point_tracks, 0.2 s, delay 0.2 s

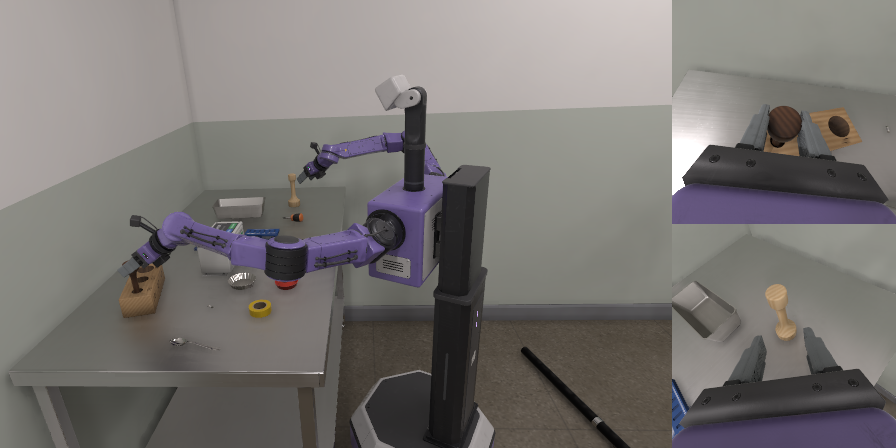R -134 -201 1925, -53 39 75, 70 -30 65, 54. L -571 119 1213, -80 51 33, 14 -38 92, 41. Base. Camera 677, -4 -93 -38
0: (318.4, 163.8, 1.835)
1: (298.2, 179.2, 1.901)
2: (310.7, 175.2, 1.949)
10: (157.3, 244.5, 1.174)
11: (134.6, 260.9, 1.241)
12: (122.2, 271.1, 1.185)
base: (0.000, 0.000, 0.000)

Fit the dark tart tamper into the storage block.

0: (318.3, 163.8, 1.835)
1: (298.2, 179.1, 1.901)
2: (310.6, 175.2, 1.949)
10: (158.2, 248.7, 1.178)
11: (134.6, 265.6, 1.241)
12: (124.3, 274.2, 1.194)
